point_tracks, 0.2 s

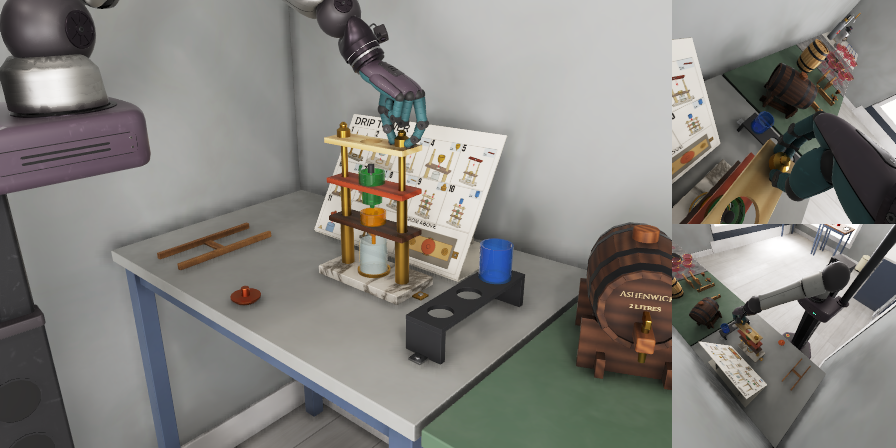R 115 -150 1026, 3 93 36, 85 17 -51, 18, tips 16 30 124, 24 63 125, 6 63 126, -10 43 56, -22 42 51. Base. Camera 526, -4 -93 -36
0: (401.4, 66.6, 0.983)
1: (391.1, 136.1, 1.036)
2: (410.8, 138.1, 1.016)
3: (0.016, 0.030, 0.124)
4: (0.024, 0.063, 0.125)
5: (0.006, 0.063, 0.126)
6: (-0.010, 0.043, 0.056)
7: (-0.022, 0.042, 0.051)
base: (0.000, 0.000, 0.000)

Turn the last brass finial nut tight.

0: (400.6, 65.7, 0.983)
1: (397.6, 135.0, 1.036)
2: (404.2, 137.5, 1.016)
3: (0.017, 0.045, 0.119)
4: (0.023, 0.055, 0.122)
5: (0.005, 0.055, 0.121)
6: (-0.010, 0.042, 0.056)
7: (-0.021, 0.041, 0.051)
